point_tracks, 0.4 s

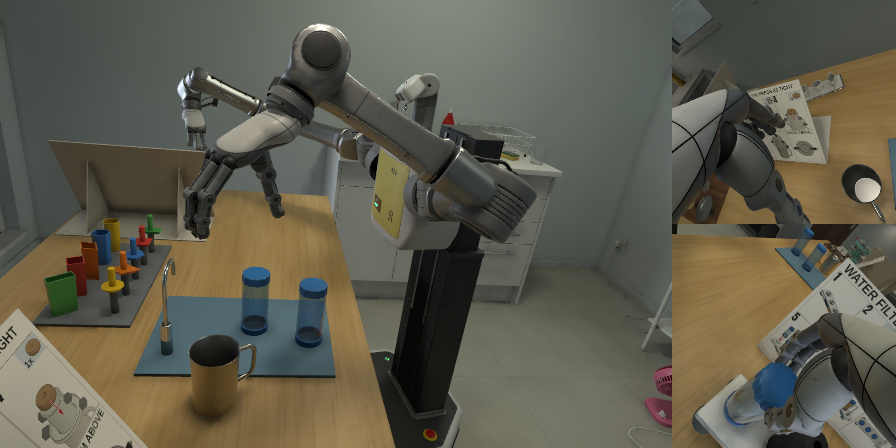R -482 -250 1559, -12 91 39, 38 41 -83, 48, tips 13 18 134, 26 83 136, 7 82 136, -11 47 60. L -134 -12 604, -10 92 39, 75 -18 64, 104, tips 9 10 133, 25 -112 135, 6 -113 135, -11 -113 131. Base. Camera 601, 10 -92 -39
0: (198.0, 117.7, 1.512)
1: (196.8, 149.3, 1.588)
2: (199.1, 154.7, 1.531)
3: (0.013, 0.018, 0.134)
4: (0.026, 0.083, 0.136)
5: (0.007, 0.082, 0.136)
6: (-0.011, 0.047, 0.060)
10: (238.2, 125.8, 0.558)
11: (274.4, 206.7, 0.644)
12: (193.2, 222.1, 0.565)
13: (0.009, 0.010, 0.133)
14: (0.025, -0.112, 0.135)
15: (0.006, -0.113, 0.135)
16: (-0.011, -0.113, 0.131)
base: (0.000, 0.000, 0.000)

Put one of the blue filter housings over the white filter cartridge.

0: (197.3, 117.9, 1.513)
1: (200.9, 150.3, 1.585)
2: (194.3, 153.9, 1.537)
3: (0.011, 0.036, 0.130)
4: (0.025, 0.072, 0.134)
5: (0.007, 0.073, 0.134)
10: (238.3, 125.6, 0.558)
11: (274.5, 206.5, 0.644)
12: (193.3, 221.9, 0.565)
